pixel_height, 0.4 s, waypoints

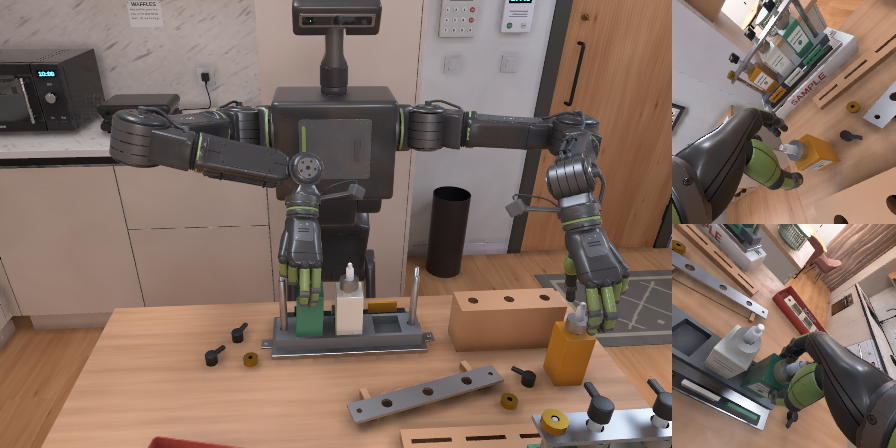R -52 539 744, -8 100 -2, 9 -1 -100, 44, tips 15 16 124, 24 75 125, 6 74 125, -10 43 55, -22 41 51. L 418 513 657, 16 99 1, -7 0 100, 69, tips 15 -4 125, 24 -89 125, 6 -88 126, -10 -40 66, -22 -39 60. Base. Camera 664, 0 47 88, 100 0 0

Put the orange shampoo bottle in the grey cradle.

R307292122500500500486t501522495i499490498m499489497r500499501l501500500 L575331103500500500488t500494500i500508500m500508500r500500500l500500499 B500500500
